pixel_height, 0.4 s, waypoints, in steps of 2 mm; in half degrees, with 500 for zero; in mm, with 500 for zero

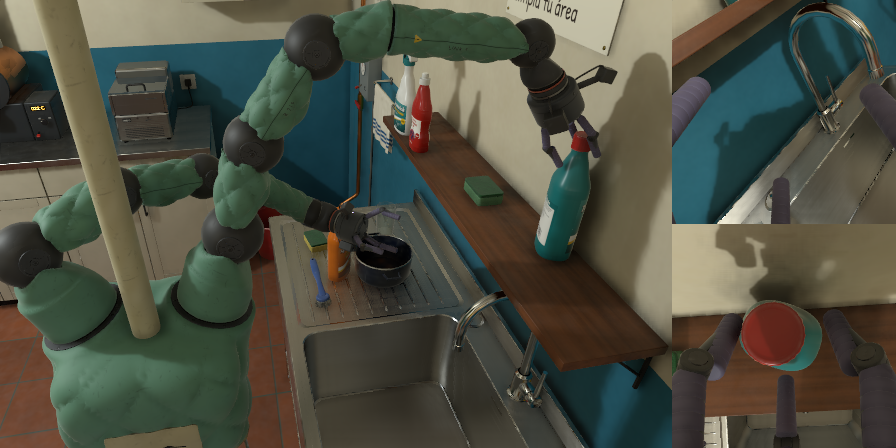R 451 413 873, 56 82 9, 55 -28 -79, 62. L 143 731 1029, 85 0 -52, -52 -1 -85, 102. Camera 1970, 0 55 83, 100 0 0

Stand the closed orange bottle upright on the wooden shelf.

R561134793497494499519 L371232619502485504500
